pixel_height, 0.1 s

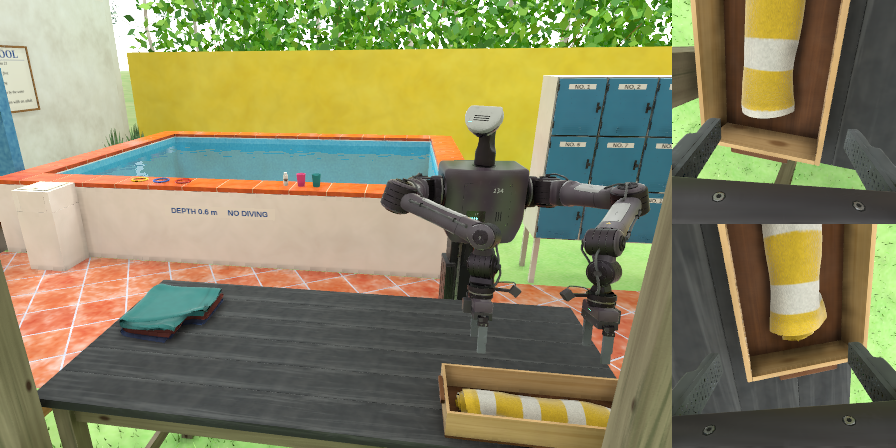R 379 706 1042, -3 97 -22, -15 -23 -96, 110. L 674 707 995, -4 97 -22, 15 22 96, 108. Base. Camera 898, 0 34 94, 100 1 0

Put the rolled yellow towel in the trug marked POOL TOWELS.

R473335194502500500500 L591344193501500499500 B500500500
